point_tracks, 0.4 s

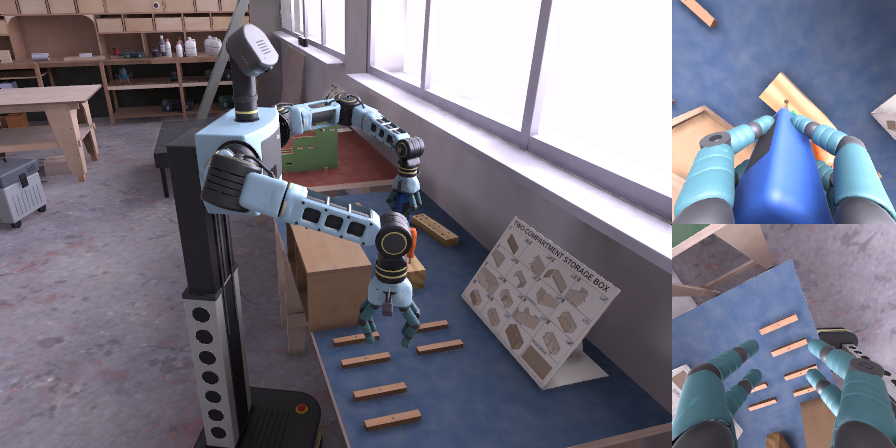R 105 219 981, 1 90 43, -99 -6 14, 50, tips 19 -34 131, 19 33 131, -19 33 131, -19 -33 131. L 223 -39 1631, -4 90 44, 82 28 -49, 15, tips 21 14 128, 19 -17 130, -19 -16 130, -19 16 129. Base. Camera 1735, -1 -90 -43
0: (389.6, 281.3, 0.929)
1: (405.0, 334.0, 0.976)
2: (369.7, 330.9, 0.986)
3: (0.019, -0.034, 0.131)
4: (0.019, 0.033, 0.131)
5: (-0.019, 0.033, 0.131)
6: (-0.019, -0.033, 0.131)
10: (405.8, 177.4, 1.578)
11: (406.9, 212.7, 1.622)
12: (397.5, 209.9, 1.639)
13: (0.021, 0.014, 0.128)
14: (0.019, -0.017, 0.130)
15: (-0.019, -0.016, 0.130)
16: (-0.019, 0.016, 0.129)
base: (0.000, 0.000, 0.000)

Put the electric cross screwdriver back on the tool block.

0: (389.5, 281.3, 0.929)
1: (405.1, 334.0, 0.976)
2: (369.5, 330.8, 0.986)
3: (0.019, -0.033, 0.131)
5: (-0.019, 0.034, 0.132)
6: (-0.019, -0.034, 0.131)
10: (405.1, 187.1, 1.592)
11: (404.4, 221.2, 1.640)
12: (399.0, 219.5, 1.650)
13: (0.017, -0.023, 0.100)
14: (0.020, 0.035, 0.076)
15: (-0.018, 0.035, 0.076)
16: (-0.018, -0.035, 0.076)
